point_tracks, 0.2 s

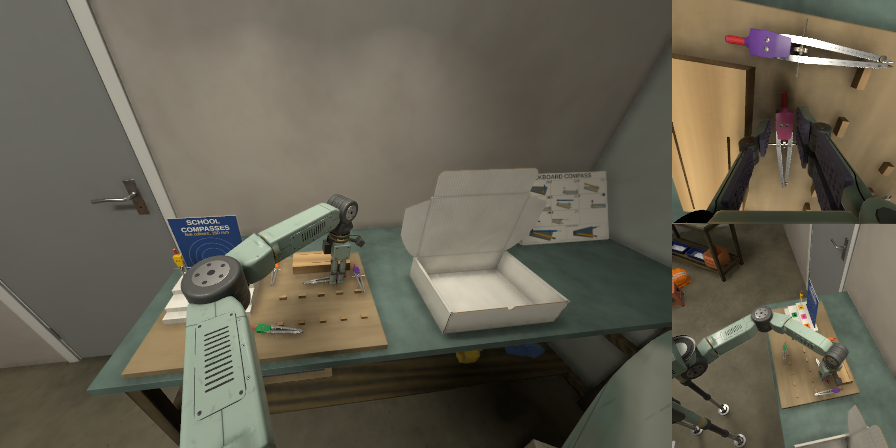R -3 170 750, -8 87 48, 26 49 -83, 29. Base. Camera 567, 0 -86 -51
0: (337.3, 244.0, 0.692)
1: (332.3, 268.8, 0.771)
2: (336.2, 278.8, 0.730)
base: (0.000, 0.000, 0.000)

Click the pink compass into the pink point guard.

0: (337.3, 244.1, 0.692)
1: (333.4, 271.6, 0.759)
2: (335.0, 275.8, 0.742)
